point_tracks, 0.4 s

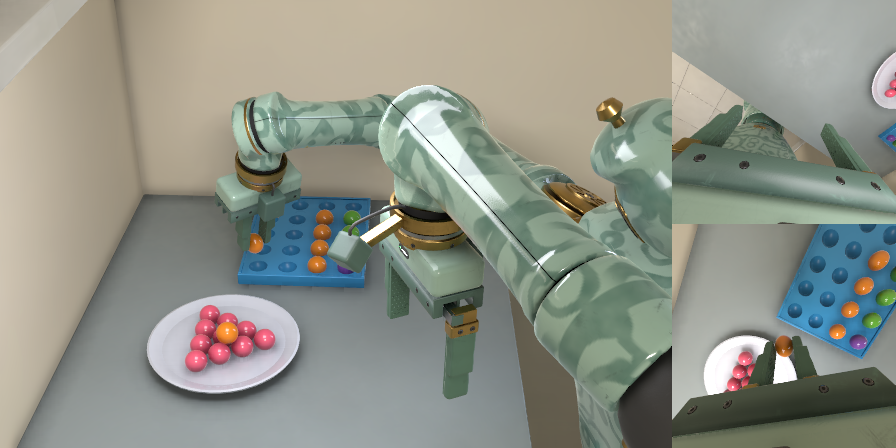R -118 19 1297, -13 70 71, 83 -32 47, 24. L 82 108 821, 2 85 53, -36 -49 79, 110. Base. Camera 813, -1 -85 -53
0: (258.9, 175.1, 1.213)
1: (239.8, 241.0, 1.287)
2: (266.4, 231.0, 1.308)
10: (429.5, 230.7, 0.757)
11: (395.0, 301.0, 0.873)
12: (457.3, 386.2, 0.770)
base: (0.000, 0.000, 0.000)

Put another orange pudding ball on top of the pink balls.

0: (227.3, 212.1, 1.142)
1: (206.1, 284.0, 1.207)
2: (229.6, 269.7, 1.235)
10: (429.7, 230.8, 0.757)
11: (395.1, 301.0, 0.873)
12: (457.4, 386.2, 0.770)
